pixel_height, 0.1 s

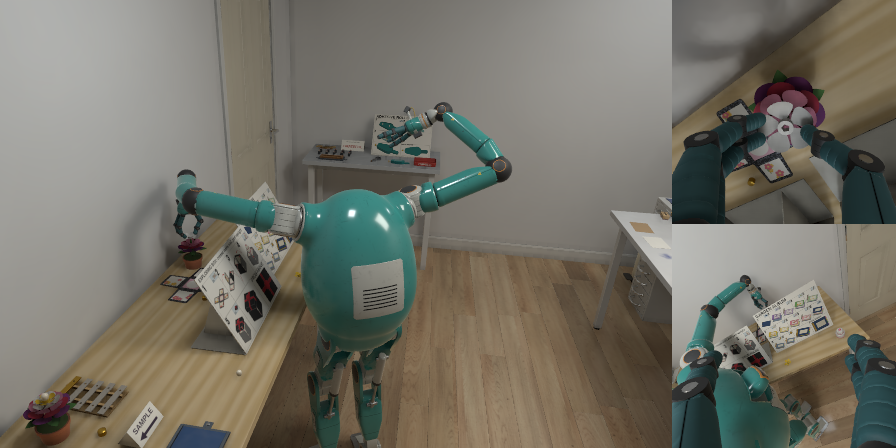R 203 515 1908, -86 50 14, 37 40 84, 126, tips 0 -75 146, 12 74 147, -12 74 147. L -592 911 1875, -5 100 -5, 73 7 68, 36, tips 0 26 145, 12 -27 147, -12 -27 146. Base. Camera 1068, 1 42 91, 100 -1 0

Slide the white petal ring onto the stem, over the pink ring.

R386139553t500500500i500500500m500500500 L189233152500500500484t500495499i500504499m500503499 B500500500
